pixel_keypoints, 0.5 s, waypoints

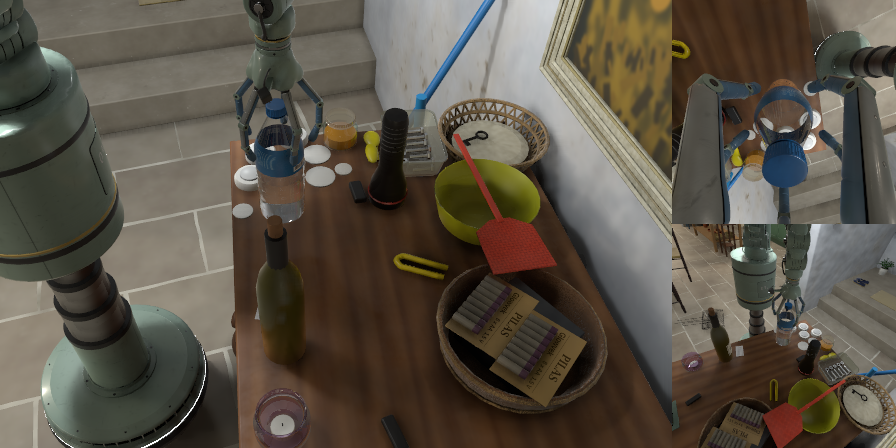R -110 -160 1124, -3 68 73, -50 -65 58, 116, tips 0 -64 191, 61 -20 191, 38 52 191, -38 52 191, -61 -20 192. Camera 902, 2 -68 -73

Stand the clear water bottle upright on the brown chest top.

R439309516457413519430361510t500506500i490503500m495493500r505493500l508503499
